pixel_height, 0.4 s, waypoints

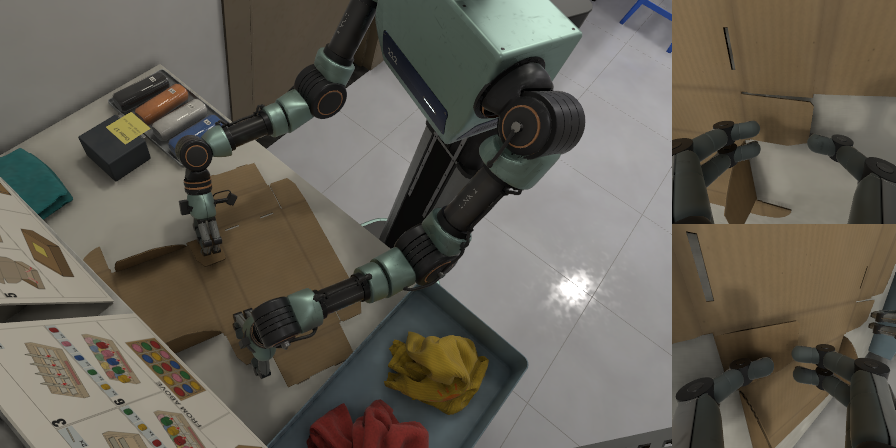R -171 1054 528, 13 78 -61, 44 -60 -67, 17, tips 0 -19 130, 12 15 131, -12 16 130. L -54 1054 304, -23 97 8, 42 17 -89, 46, tips 0 32 130, 12 -31 131, -12 -31 131. Base. Camera 1080, 11 86 51, 99 -12 0

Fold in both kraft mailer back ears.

R207251017499500499512t500489504i500500500m500500500 L250351011500499500501t500500501i500500500m500500500 B500500500
